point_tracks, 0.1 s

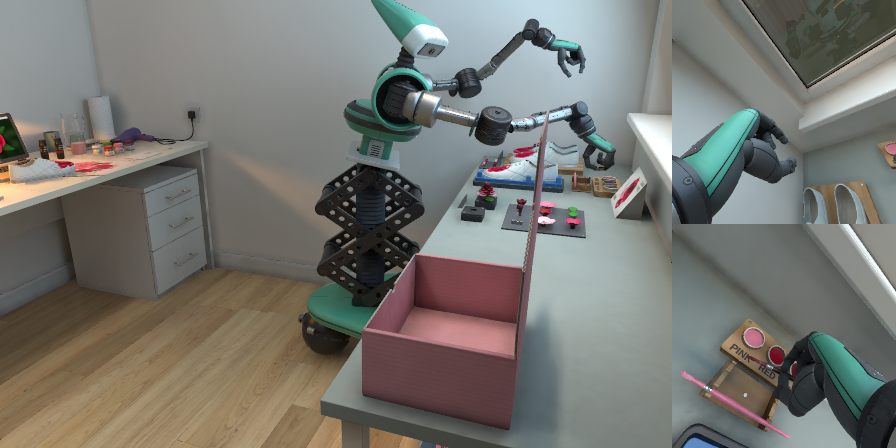R 878 -175 1821, -3 95 32, 95 13 -28, 0, tips 18 35 106, 19 53 108, 7 45 64, -10 42 57, -22 42 52. L 861 -549 1956, 36 89 28, -92 31 23, 13, tips 15 -27 124, 15 -67 125, 6 -43 74, -10 -40 66, -21 -39 60. Base. Camera 519, -2 -94 -34
0: (603.4, 135.3, 1.782)
1: (593.4, 170.7, 1.824)
2: (599.9, 171.3, 1.818)
3: (0.018, 0.035, 0.106)
4: (0.019, 0.053, 0.108)
5: (0.007, 0.045, 0.064)
6: (-0.010, 0.042, 0.057)
7: (-0.022, 0.042, 0.052)
10: (565.7, 38.0, 1.923)
11: (569.1, 72.5, 1.960)
12: (578.6, 69.0, 1.953)
13: (0.015, -0.027, 0.124)
14: (0.015, -0.067, 0.125)
15: (0.006, -0.043, 0.074)
16: (-0.010, -0.040, 0.066)
17: (-0.021, -0.039, 0.060)
base: (0.000, 0.000, 0.000)

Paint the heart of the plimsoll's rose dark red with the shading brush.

0: (602.2, 132.4, 1.782)
1: (598.2, 169.1, 1.795)
2: (604.8, 169.0, 1.790)
3: (0.018, 0.037, 0.105)
4: (0.019, 0.051, 0.107)
5: (0.007, 0.044, 0.066)
6: (-0.010, 0.042, 0.059)
7: (-0.022, 0.040, 0.053)
10: (565.7, 38.1, 1.923)
11: (569.0, 72.5, 1.961)
12: (578.6, 69.1, 1.953)
14: (0.015, -0.067, 0.126)
15: (0.006, -0.044, 0.073)
17: (-0.022, -0.039, 0.059)
